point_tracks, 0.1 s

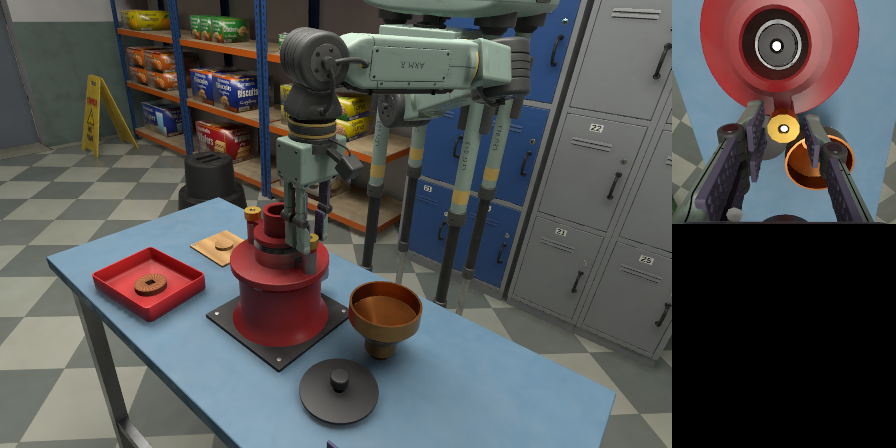R -40 13 636, -5 88 47, 71 -30 64, 34. Camera 512, 5 -88 -47
0: (310.5, 155.4, 0.580)
1: (294.8, 237.6, 0.619)
2: (321.6, 226.3, 0.654)

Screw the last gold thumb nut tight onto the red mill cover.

0: (310.6, 154.7, 0.580)
1: (303.2, 239.9, 0.612)
2: (313.8, 223.4, 0.659)
